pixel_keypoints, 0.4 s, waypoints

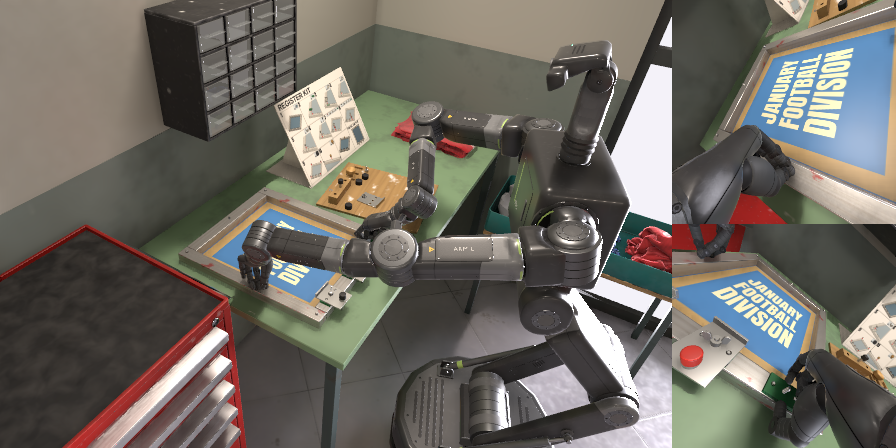R 103 71 1465, -8 81 59, -87 -34 35, 15, tips 18 26 106, 17 67 108, 6 45 62, -10 43 56, -22 41 51. L -186 157 1307, 0 88 48, 34 46 -82, 0, tips 13 -47 122, 21 -44 123, 5 -49 123, -12 -51 122, -28 -88 110. Base. Camera 975, 5 -79 -61

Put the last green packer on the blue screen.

R539486501541541500527532502t499493501i499506500m500499501r500500500l501500500 L425540507430602504427594509t508465476i498518489m500510495r500500500l500501501 B500501500
